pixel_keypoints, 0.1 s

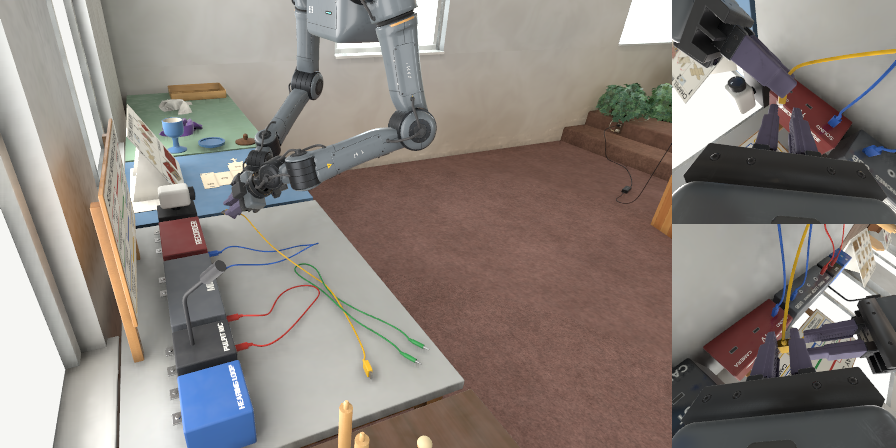R -290 -37 1249, -24 77 -60, 63 -34 -70, 19. L -289 -46 1196, -69 39 61, 23 92 -32, 19. Base. Camera 699, 2 -87 -49

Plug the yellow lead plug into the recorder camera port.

R415434495397482499400480509 L426435470401480465399461469 B500500500
